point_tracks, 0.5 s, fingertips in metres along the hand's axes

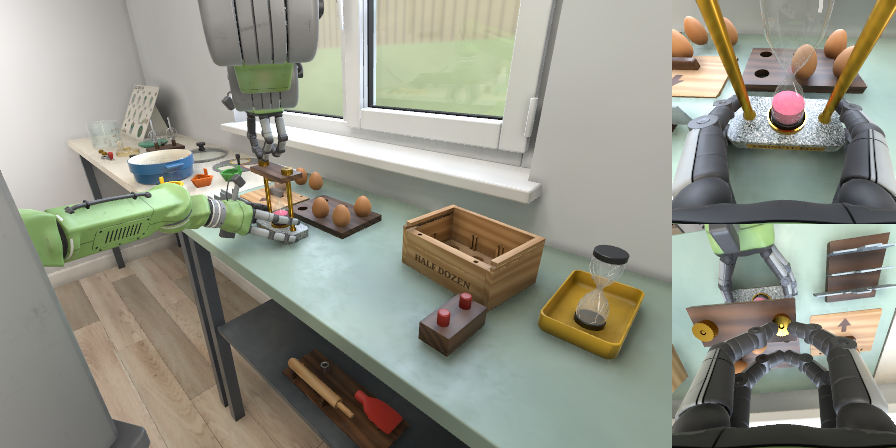R -158 -166 857, 4 90 43, -61 -31 73, 9, tips 18 -13 145, 18 12 145, -18 6 143, -18 -6 143. L -145 -6 871, 68 9 73, 68 29 -67, 102, tips 18 63 149, 18 -55 151, -18 -72 146, -18 80 143. Base. Camera 390, -4 -90 -43
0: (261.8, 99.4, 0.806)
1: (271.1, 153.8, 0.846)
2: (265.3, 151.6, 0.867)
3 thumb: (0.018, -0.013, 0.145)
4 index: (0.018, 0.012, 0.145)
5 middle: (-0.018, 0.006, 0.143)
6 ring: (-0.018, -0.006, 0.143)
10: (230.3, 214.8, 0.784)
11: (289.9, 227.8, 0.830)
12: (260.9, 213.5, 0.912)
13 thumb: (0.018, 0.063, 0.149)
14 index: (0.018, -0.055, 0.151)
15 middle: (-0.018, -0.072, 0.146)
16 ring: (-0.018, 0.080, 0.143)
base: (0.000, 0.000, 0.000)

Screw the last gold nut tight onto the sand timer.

0: (262.8, 102.6, 0.792)
1: (267.0, 157.6, 0.835)
2: (271.0, 155.4, 0.852)
3 thumb: (0.019, -0.004, 0.142)
4 index: (0.018, -0.002, 0.139)
5 middle: (-0.018, -0.001, 0.140)
6 ring: (-0.018, 0.001, 0.140)
10: (230.4, 214.8, 0.785)
11: (288.0, 226.6, 0.836)
12: (262.5, 214.2, 0.908)
13 thumb: (0.018, 0.058, 0.150)
14 index: (0.018, -0.038, 0.152)
15 middle: (-0.018, -0.048, 0.152)
16 ring: (-0.018, 0.048, 0.153)
